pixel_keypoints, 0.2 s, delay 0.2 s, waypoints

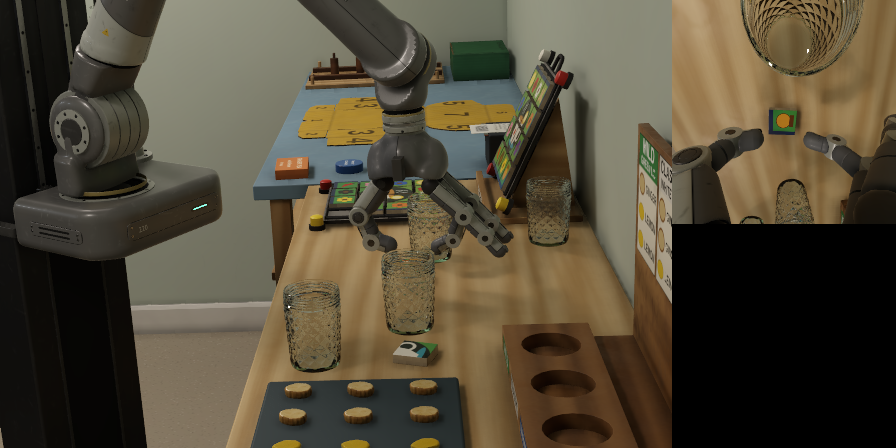R 112 38 1597, 10 95 28, 96 -1 -28, 48, tips 0 -37 158, 30 125 157, 0 34 160, -30 125 157. Base. Camera 563, -6 -95 -30

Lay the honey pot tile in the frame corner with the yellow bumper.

R569424501553546502602545501t500500500i500500501m500500500r500500500 B500500500
